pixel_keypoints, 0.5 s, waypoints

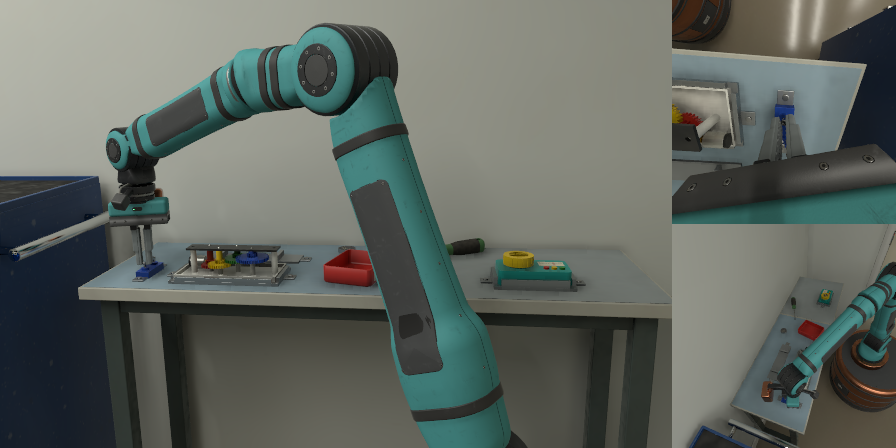R -390 69 1283, 3 98 22, -99 6 -13, 7. Camera 379, -2 -98 -22

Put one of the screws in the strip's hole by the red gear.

R310421489321509490310509489
